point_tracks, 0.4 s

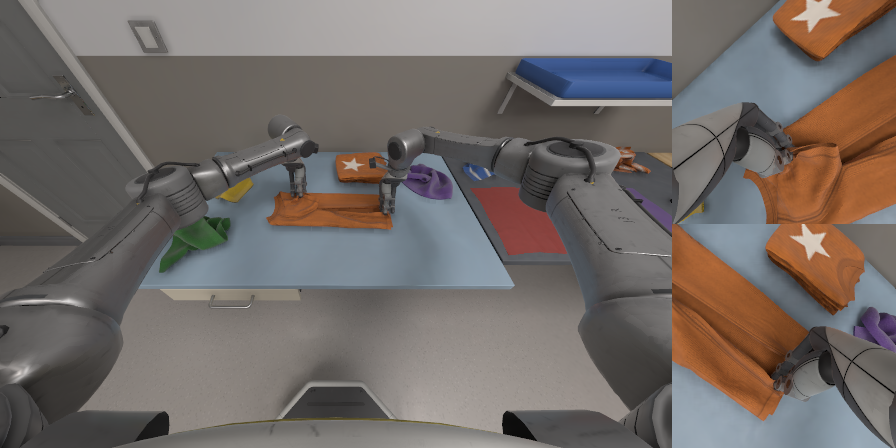R 170 -47 776, -1 96 29, 0 -29 96, 0, tips 18 45 134, 26 55 136, 4 51 134, -11 51 131. L -130 -107 811, 0 94 34, 0 34 -94, 0, tips 19 -51 131, 27 -60 136, 7 -59 135, -11 -54 131. Base. Head 0 48. Camera 1339, 0 -67 -75
0: (386.5, 174.1, 0.742)
1: (384.7, 210.1, 0.767)
2: (383.4, 208.8, 0.786)
3: (0.018, 0.045, 0.134)
4: (0.026, 0.055, 0.136)
5: (0.004, 0.051, 0.134)
6: (-0.011, 0.051, 0.131)
10: (297.1, 159.1, 0.770)
11: (298.6, 194.1, 0.802)
12: (299.4, 192.9, 0.821)
13: (0.019, -0.051, 0.131)
14: (0.027, -0.060, 0.136)
15: (0.007, -0.059, 0.135)
16: (-0.011, -0.054, 0.131)
base: (0.000, 0.000, 0.000)
head: (-0.001, 0.837)

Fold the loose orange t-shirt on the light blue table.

0: (385.9, 174.4, 0.747)
1: (384.3, 210.2, 0.771)
2: (383.1, 208.9, 0.790)
3: (0.023, 0.085, 0.111)
4: (0.018, 0.030, 0.123)
5: (0.006, 0.042, 0.128)
6: (-0.011, 0.052, 0.131)
10: (297.5, 160.5, 0.778)
11: (298.9, 195.1, 0.810)
12: (299.7, 193.8, 0.829)
13: (0.023, -0.082, 0.113)
14: (0.020, -0.037, 0.124)
15: (0.006, -0.047, 0.129)
